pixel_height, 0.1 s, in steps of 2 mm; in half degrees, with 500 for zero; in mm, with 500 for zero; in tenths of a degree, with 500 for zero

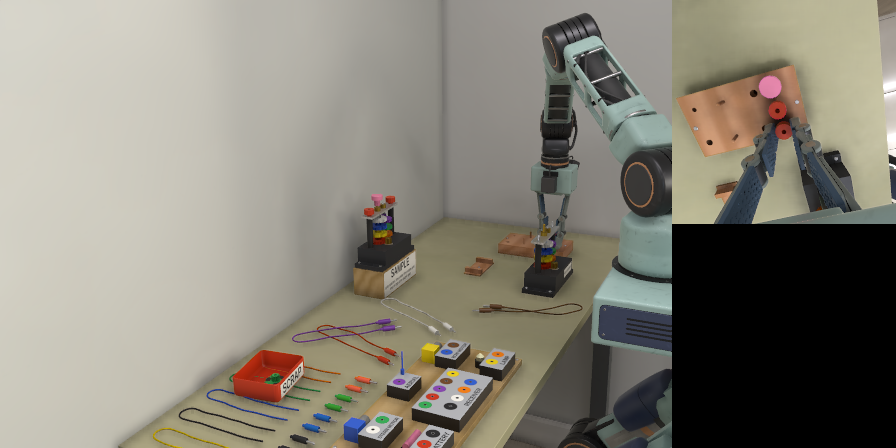R 486 644 1797, -1 100 0, 86 1 -51, 20. Base. Camera 1358, -1 31 95, 100 5 0

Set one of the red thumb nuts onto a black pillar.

R550236360500497500492
